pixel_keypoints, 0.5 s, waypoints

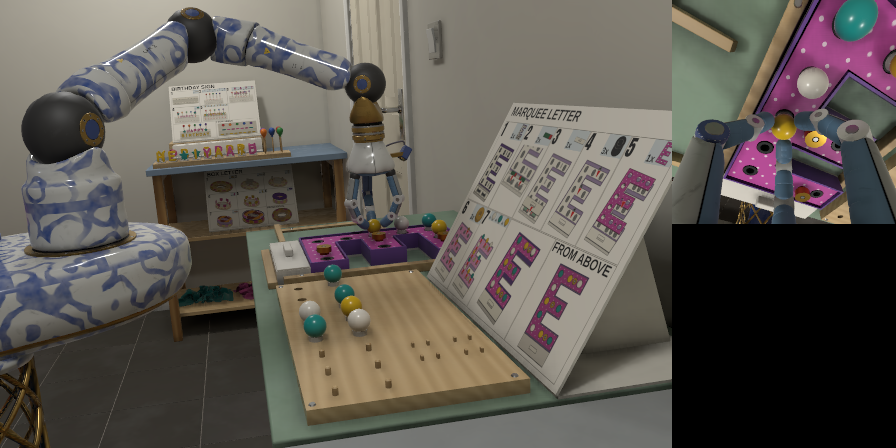R 71 -7 1246, 7 97 22, 14 21 -97, 25, tips 0 -20 146, 18 10 145, -19 11 145. Base. Camera 304, -7 -97 -21

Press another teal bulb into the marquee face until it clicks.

R521373438523470444529478434t500495501i504502501m497502501 B500500500
